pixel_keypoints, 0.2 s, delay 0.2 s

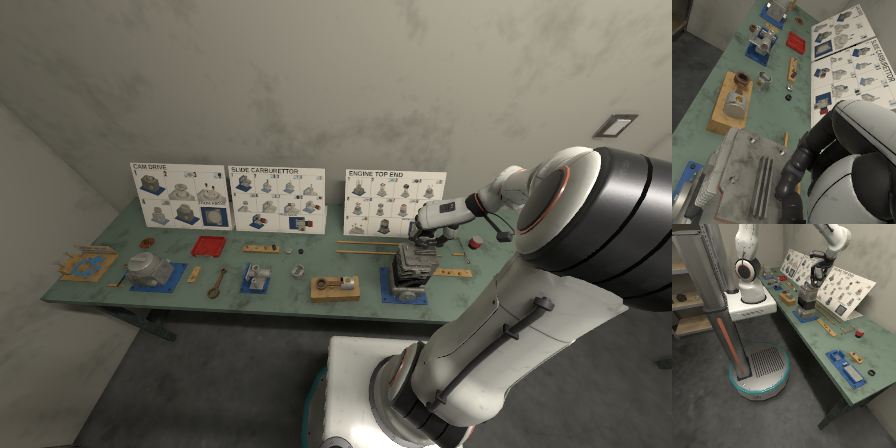R 289 74 729, 2 66 75, -96 -20 20, 0, tips 17 60 152, 28 68 153, 9 64 89, -14 61 80, -31 60 72. Base. Head 3 49. Camera 1634, 0 -65 -76

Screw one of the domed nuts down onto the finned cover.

R596494512589532507583529509t507504500i499502502m500498508r500498507l501497506 B500500500
